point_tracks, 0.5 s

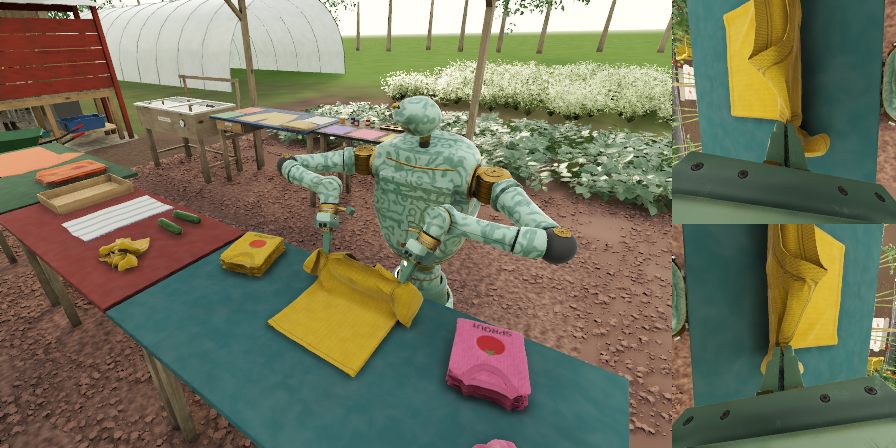R -32 86 1199, -5 100 -5, -29 -6 -95, 3. L 204 165 1046, -47 86 21, 69 21 70, 2. Base. Camera 786, -2 -88 -48
0: (327.7, 213.3, 1.205)
1: (326.8, 248.2, 1.210)
2: (324.7, 248.3, 1.188)
10: (424.6, 244.3, 1.021)
11: (405.5, 278.5, 1.054)
12: (401.4, 277.8, 1.038)
base: (0.000, 0.000, 0.000)

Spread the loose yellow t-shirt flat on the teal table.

0: (331.5, 221.3, 1.238)
1: (331.1, 255.1, 1.246)
2: (329.5, 255.5, 1.225)
10: (425.7, 252.9, 1.054)
11: (407.7, 285.8, 1.089)
12: (403.8, 285.3, 1.076)
